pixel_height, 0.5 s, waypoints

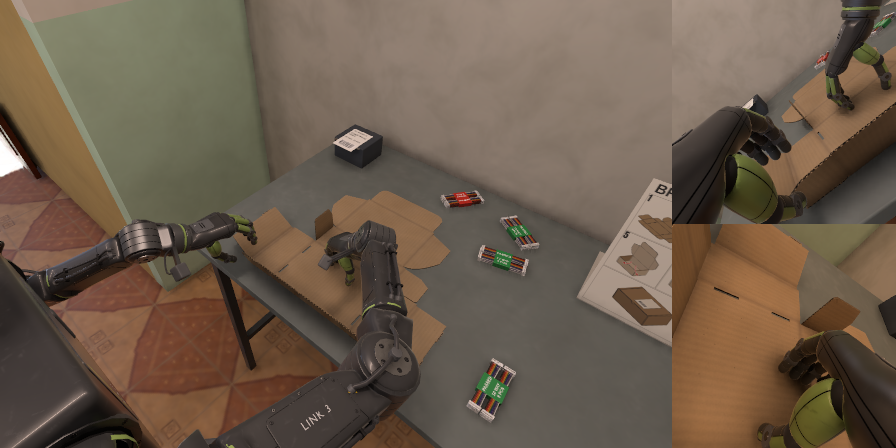R 12 742 604, 0 100 0, -50 0 87, 57, tips 16 10 124, 21 81 125, 4 83 125, -12 83 122, -28 85 109. L -214 661 601, 34 90 27, -69 44 -58, 44, tips 15 -17 124, 21 -76 125, 4 -76 125, -12 -77 122, -28 -78 110. Base. Camera 759, 0 70 72, 100 0 0

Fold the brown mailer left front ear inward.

R340276000497499499499t495503500i500500501m501506502r500500500l500500500 L257248063496504506501t500500500i500501500m500500500r500501500l500500500 B500500500
